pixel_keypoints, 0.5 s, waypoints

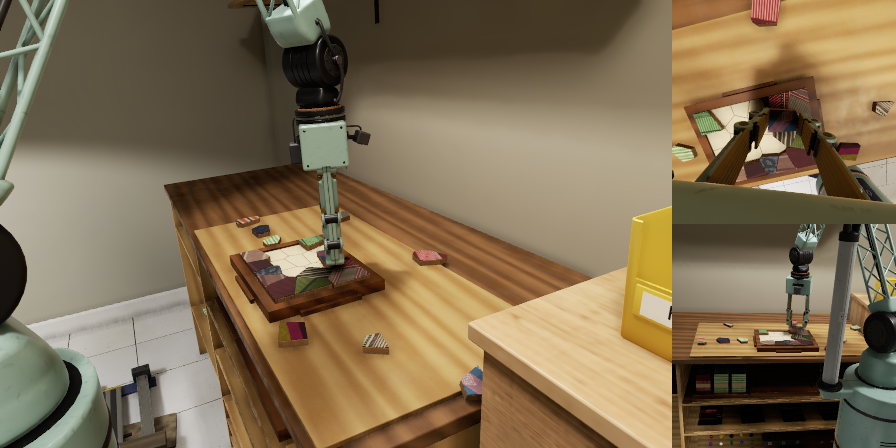R -6 42 911, 9 95 31, 7 31 -95, 56. Base. Camera 1230, -7 -94 -33

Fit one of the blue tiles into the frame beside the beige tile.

R446431590448505579455520598 B500500500
